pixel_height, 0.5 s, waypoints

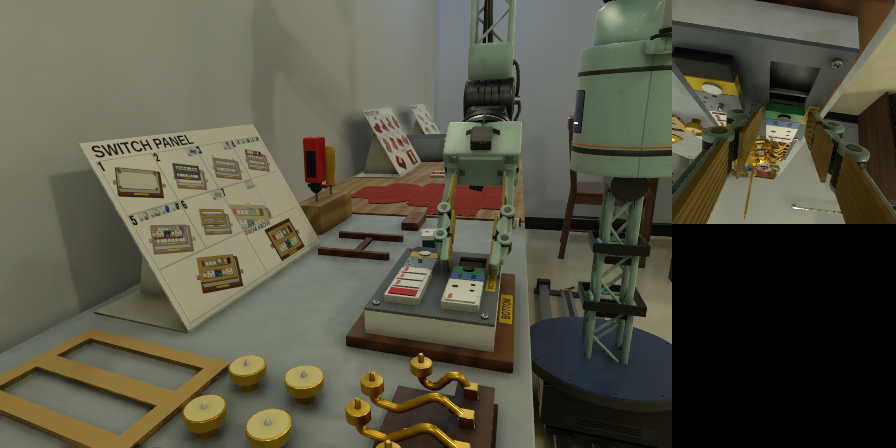R 186 222 612, -29 62 -73, 93 1 -37, 54. Base. Camera 304, -1 26 96, 100 5 0

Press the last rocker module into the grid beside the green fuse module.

R471242097500499499500 B500500500
